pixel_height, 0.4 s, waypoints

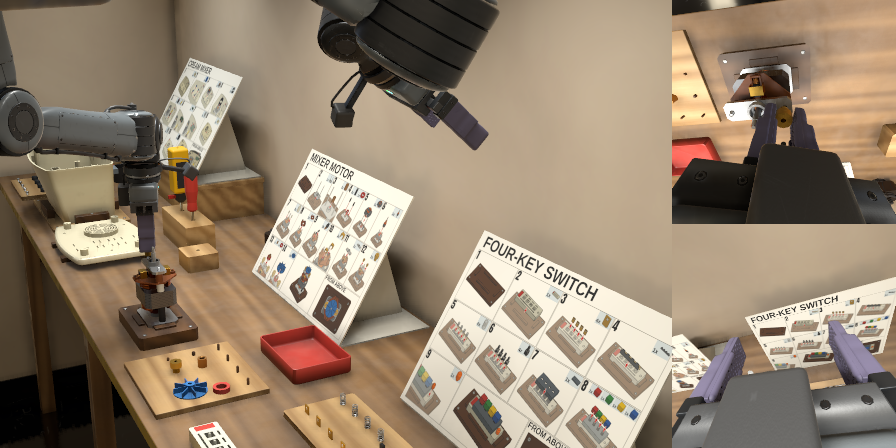R 153 244 1172, 66 65 37, 42 9 -90, 94. L -354 557 1606, -1 100 0, -17 0 99, 19. Base. Camera 720, 0 31 95, 100 0 0

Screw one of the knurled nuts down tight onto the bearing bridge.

R453124476 L146245157500500500490 B500500500
